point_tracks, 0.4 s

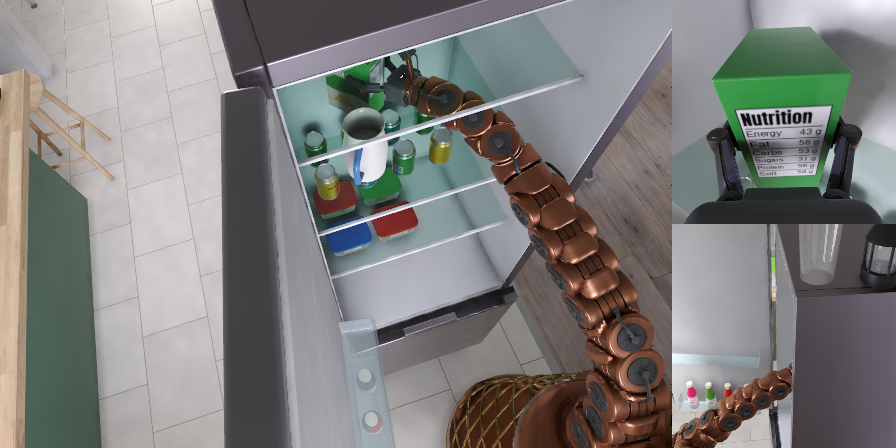R 57 -348 1041, -80 -45 40, 58 -75 32, 69. Camera 2181, -9 -45 -89
0: (406.2, 86.0, 0.994)
1: (348.9, 81.0, 1.027)
2: (371.1, 55.8, 1.055)

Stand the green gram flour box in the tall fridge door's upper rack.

0: (406.5, 85.6, 0.989)
1: (349.8, 78.8, 1.022)
2: (370.2, 55.5, 1.047)
